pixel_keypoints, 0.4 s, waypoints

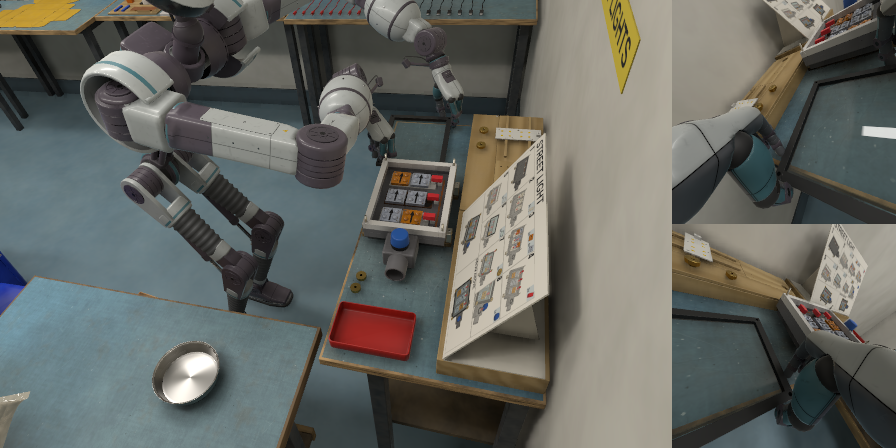R 145 -207 1511, 13 71 69, 48 56 -67, 30, tips 15 25 152, 21 95 155, 9 56 79. L 371 -349 1615, 14 71 69, -49 -55 68, 30, tips 13 -22 152, 22 -89 154, 9 -56 79. Base. Camera 1769, -12 -69 -71

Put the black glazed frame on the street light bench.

R543351500540392504552407495t508483501i500512500m500498510 L610295499603337503616349496t511512501i499482500m500502510 B500500500
